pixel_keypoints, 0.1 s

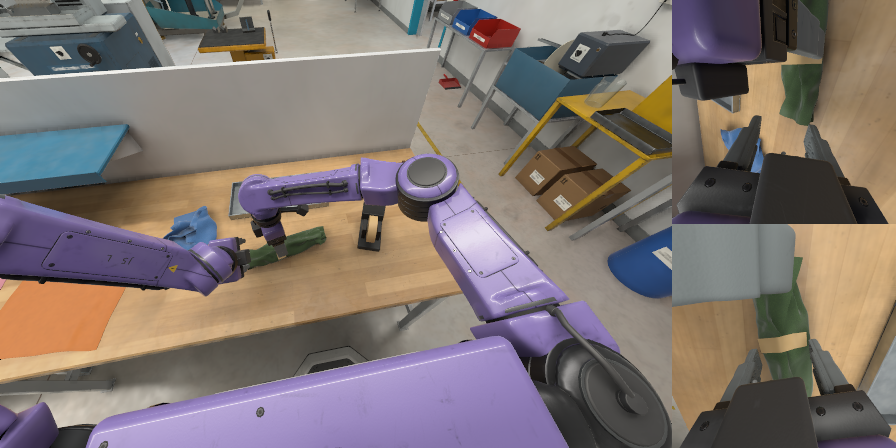R -168 55 658, 0 57 82, -41 -75 52, 64. L -253 81 597, -10 1 99, 15 99 0, 58. Base. Head -10 55. Camera 621, 0 -57 -82

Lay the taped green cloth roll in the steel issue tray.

R444477494457535491447498498 L389548509408570502403517510 B500500500
